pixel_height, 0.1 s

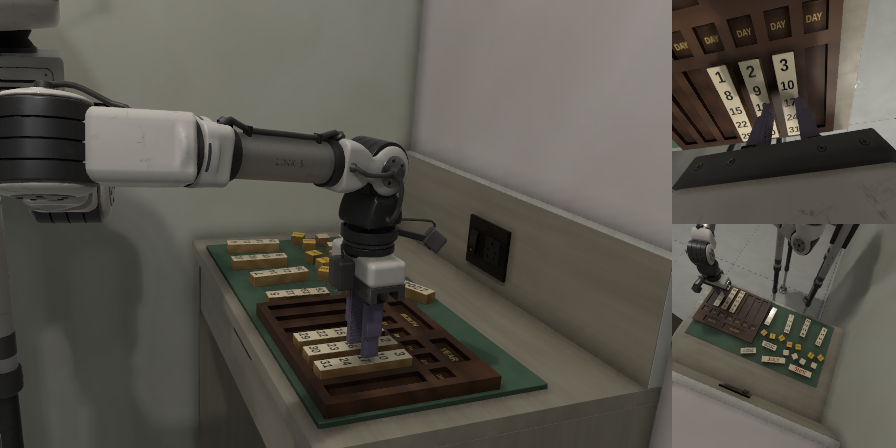R 53 376 775, 0 100 0, 42 0 -91, 30. Camera 437, 1 28 96, 100 -5 0

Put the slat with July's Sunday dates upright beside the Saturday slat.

R349320070501474500500
